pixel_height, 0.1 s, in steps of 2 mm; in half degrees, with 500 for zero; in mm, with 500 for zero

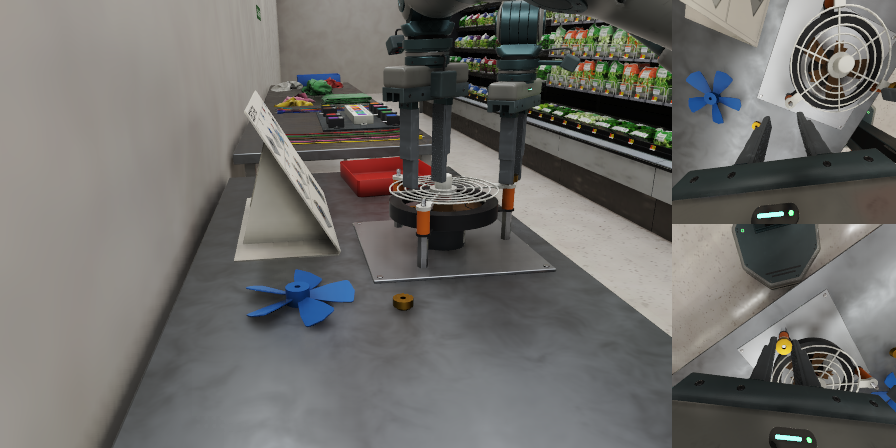R 307 241 967, 0 100 0, -61 0 -79, 27. L 130 203 821, 0 100 0, 82 0 57, 48. Camera 1189, -1 32 95, 100 3 0

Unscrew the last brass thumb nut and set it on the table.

R509174474501432500473 L424176493
